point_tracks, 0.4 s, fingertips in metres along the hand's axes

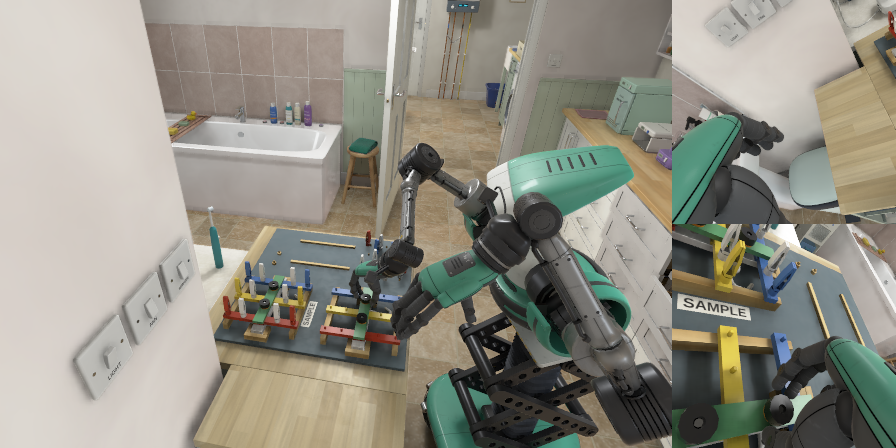R 80 199 1113, 0 85 53, -69 -39 61, 34, tips 14 22 124, 25 71 125, 6 71 125, -10 41 60, -22 40 55. L 155 149 641, -1 84 54, 100 -4 8, 96, tips 15 12 123, 21 -106 124, 4 -106 125, -13 -107 122, -28 -104 102. Base. Camera 831, 1 -85 -53
0: (366.4, 261.0, 1.049)
1: (371.8, 301.1, 1.096)
2: (357.3, 291.3, 1.129)
3 thumb: (0.014, 0.022, 0.124)
4 index: (0.025, 0.071, 0.125)
5 middle: (0.006, 0.071, 0.125)
6 ring: (-0.010, 0.041, 0.060)
7 little: (-0.022, 0.040, 0.055)
10: (445.2, 256.6, 0.577)
11: (469.3, 315.5, 0.646)
12: (397.2, 320.0, 0.637)
13 thumb: (0.015, 0.012, 0.123)
14 index: (0.021, -0.106, 0.124)
15 middle: (0.004, -0.106, 0.125)
16 ring: (-0.013, -0.107, 0.122)
17 little: (-0.028, -0.104, 0.102)
base: (0.000, 0.000, 0.000)

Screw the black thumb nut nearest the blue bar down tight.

0: (366.7, 260.8, 1.049)
1: (374.4, 295.3, 1.114)
2: (355.1, 296.3, 1.111)
3 thumb: (0.015, 0.023, 0.124)
4 index: (0.024, 0.071, 0.125)
6 ring: (-0.010, 0.040, 0.065)
7 little: (-0.022, 0.040, 0.057)
10: (445.3, 255.8, 0.578)
11: (469.4, 314.8, 0.647)
12: (397.4, 319.2, 0.637)
